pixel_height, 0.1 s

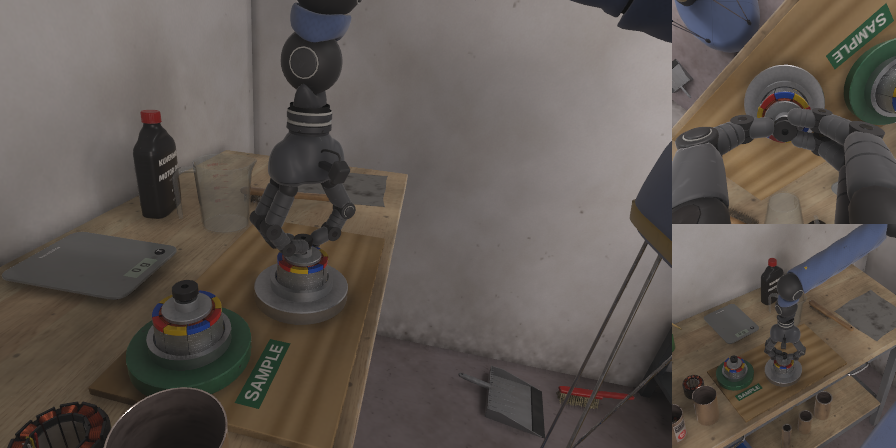R -28 296 533, 0 100 0, -85 0 -53, 16, tips 0 -22 158, 15 13 158, -15 20 160. Camera 399, 3 43 90, 100 -7 0

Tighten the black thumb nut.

R303244104500501500485t500503499i500499500m500496499
